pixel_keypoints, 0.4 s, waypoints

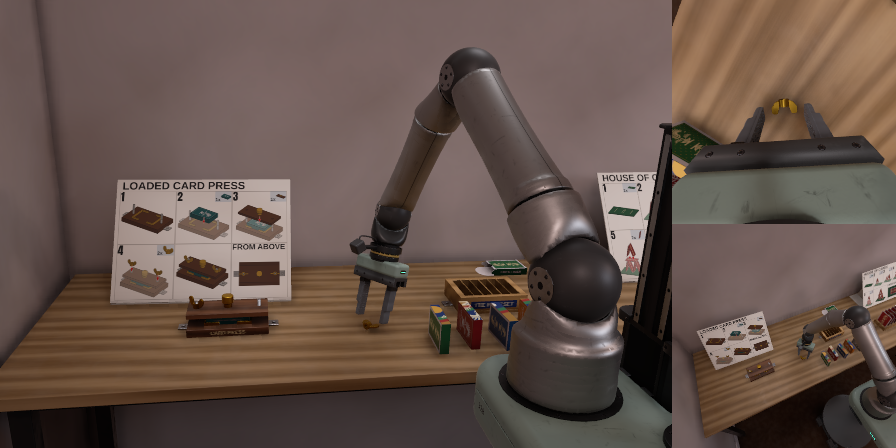R 79 193 1259, -20 98 9, -72 -20 66, 56. Base. Camera 1334, 1 -96 -28

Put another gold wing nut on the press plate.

R544562501547651501520635501 B500500500
